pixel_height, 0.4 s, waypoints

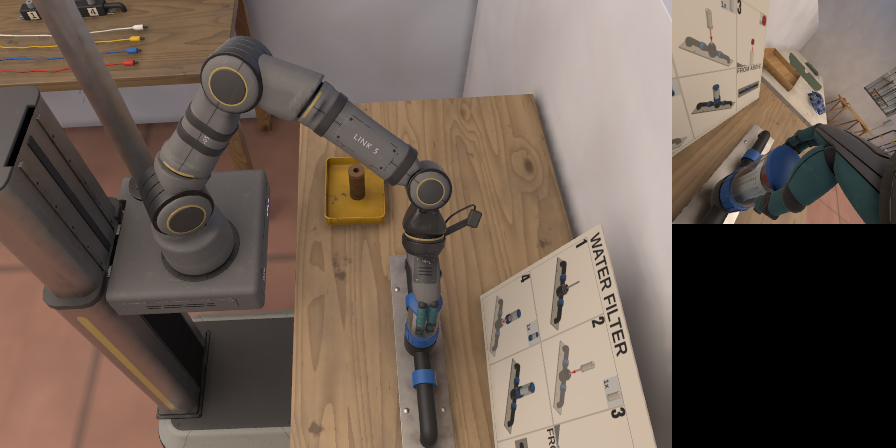R 93 876 414, 0 100 0, -11 0 -99, 60, tips 13 3 104, 18 76 105, 3 76 105. Base. Camera 1053, -5 83 55, 100 6 0

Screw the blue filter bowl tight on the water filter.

R425305176500397500501t500500500i500500500m500500500 B500500500
